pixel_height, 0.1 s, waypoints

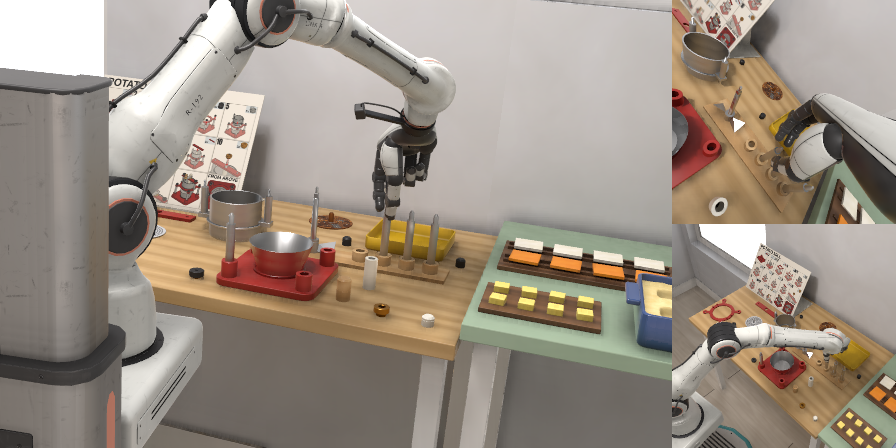R 141 466 1631, 0 100 -1, -11 1 99, 28, tips 21 42 177, 34 91 178, 9 91 178, -14 57 94, -30 55 85. Base. Camera 596, 2 30 95, 100 -8 0

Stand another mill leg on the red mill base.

R387212116501500500500t500500500i500500500m500499500r500501499l501500500 B500501500
